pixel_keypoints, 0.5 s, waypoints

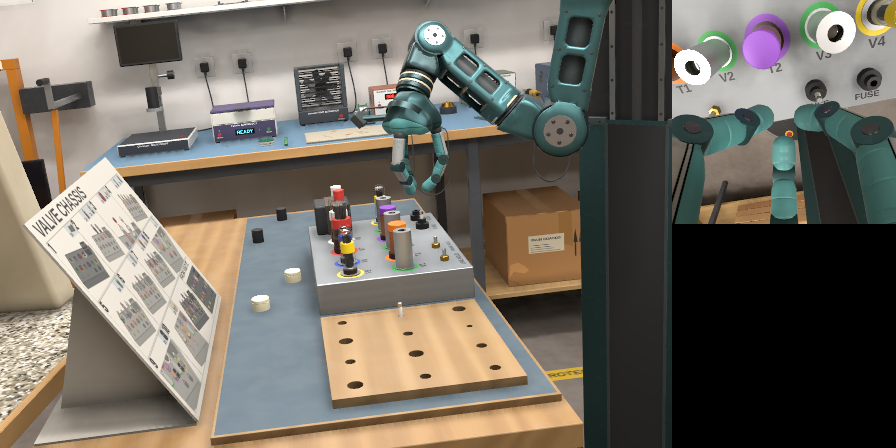R 140 -69 1346, 10 96 27, 62 -27 73, 19, tips 0 -18 152, 16 9 152, -15 9 152. Base. Camera 452, -10 -96 -26

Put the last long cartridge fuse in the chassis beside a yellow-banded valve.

R558360356559482359571473359t500500500i499500500m500500500 B500500500
